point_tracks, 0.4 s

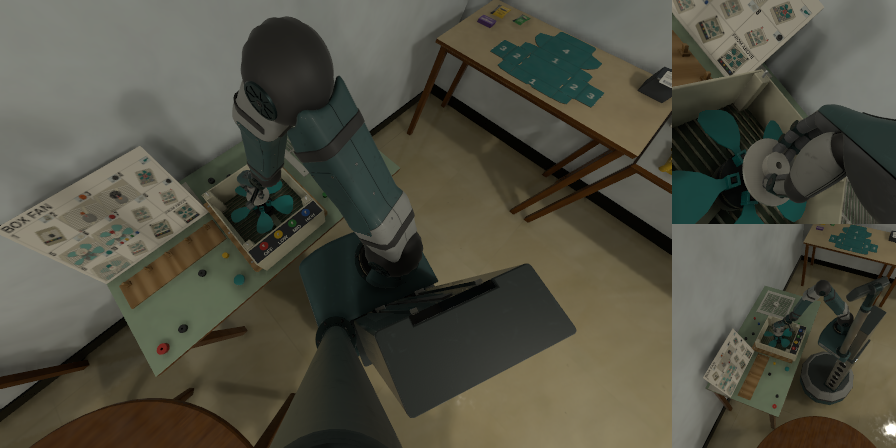R -281 -109 791, 0 36 93, -81 -54 21, 25, tips 15 26 124, 23 66 125, 6 67 125. Base. Camera 1573, 0 -36 -93
0: (242.2, 172.9, 0.679)
1: (260.0, 195.5, 0.786)
2: (250.6, 189.0, 0.795)
3: (0.015, 0.026, 0.124)
4: (0.023, 0.066, 0.125)
5: (0.006, 0.067, 0.125)
base: (0.000, 0.000, 0.000)

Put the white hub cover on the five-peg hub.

0: (241.6, 173.7, 0.679)
1: (258.0, 195.0, 0.788)
2: (251.7, 190.6, 0.794)
3: (0.015, 0.037, 0.121)
4: (0.023, 0.060, 0.124)
5: (0.006, 0.062, 0.124)
